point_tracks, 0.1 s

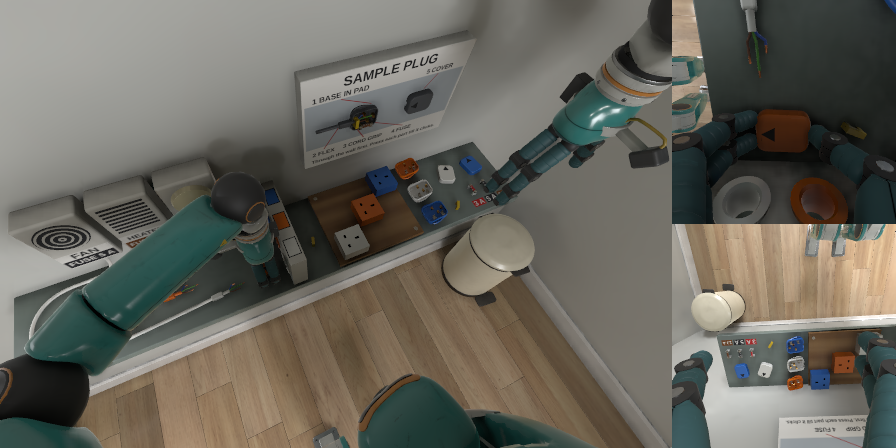R 292 -71 468, -4 48 88, -92 34 -22, 126, tips 0 -75 146, 12 74 147, -12 74 147. L -144 77 653, -5 48 88, -39 -82 43, 44, tips 0 30 145, 12 -31 146, -12 -31 146. Base. Camera 633, 5 -48 -88
0: (601.8, 107.2, 0.362)
1: (576.9, 158.6, 0.484)
2: (497.7, 189.4, 0.451)
3: (0.000, -0.075, 0.146)
4: (0.012, 0.074, 0.147)
5: (-0.012, 0.074, 0.147)
10: (252.4, 234.6, 0.548)
11: (258.3, 248.0, 0.667)
12: (267.6, 275.6, 0.640)
13: (0.000, 0.030, 0.145)
14: (0.012, -0.031, 0.146)
15: (-0.012, -0.031, 0.146)
base: (0.000, 0.000, 0.000)

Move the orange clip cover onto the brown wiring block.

0: (601.9, 107.0, 0.362)
1: (577.0, 158.4, 0.484)
2: (497.7, 189.2, 0.451)
10: (252.1, 233.9, 0.546)
11: (259.0, 250.4, 0.661)
12: (266.1, 271.6, 0.641)
13: (0.000, 0.016, 0.142)
14: (0.012, -0.019, 0.144)
15: (-0.012, -0.019, 0.144)
